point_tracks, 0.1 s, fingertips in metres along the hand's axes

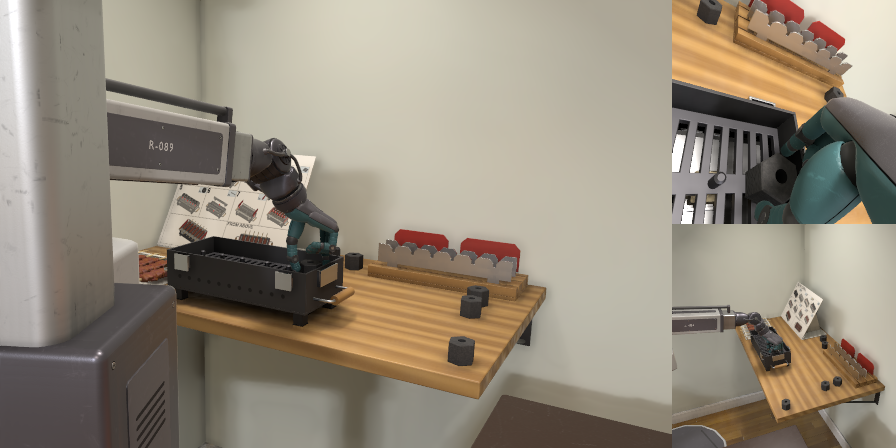R -47 77 1229, -6 98 19, 85 -5 52, 28, tips 15 15 122, 15 81 123, 7 36 87, -9 31 78, -18 32 70. Base. Camera 427, 3 -98 -20
0: (314.0, 201.4, 1.206)
1: (299.9, 263.6, 1.217)
2: (321.8, 261.5, 1.242)
3 thumb: (0.015, 0.015, 0.122)
4 index: (0.015, 0.081, 0.123)
5 middle: (0.007, 0.036, 0.087)
6 ring: (-0.009, 0.031, 0.078)
7 little: (-0.018, 0.032, 0.070)
base: (0.000, 0.000, 0.000)

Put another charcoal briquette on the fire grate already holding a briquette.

0: (315.4, 192.1, 1.200)
1: (300.3, 254.8, 1.210)
2: (324.0, 252.7, 1.237)
3 thumb: (0.015, 0.012, 0.122)
4 index: (0.015, 0.083, 0.123)
7 little: (-0.018, 0.032, 0.071)
